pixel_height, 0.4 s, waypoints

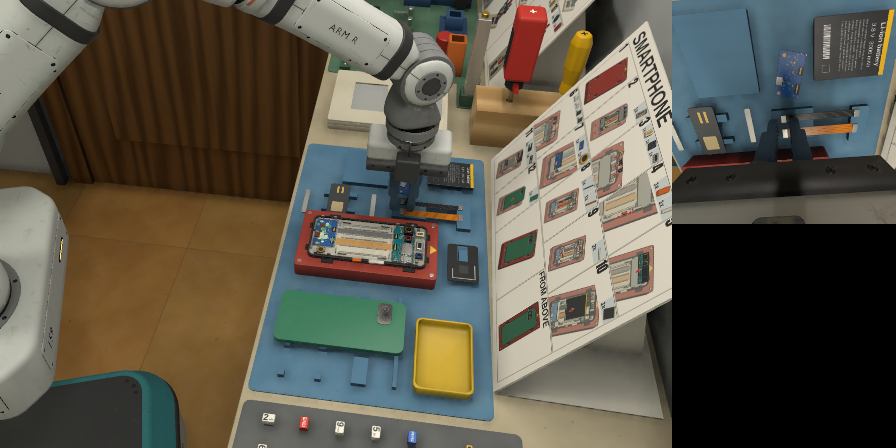R 111 662 678, 0 100 0, 99 0 -13, 13. Base. Camera 681, 1 72 69, 100 -2 0

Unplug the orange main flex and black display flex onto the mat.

R401195030500504500501 B500500500
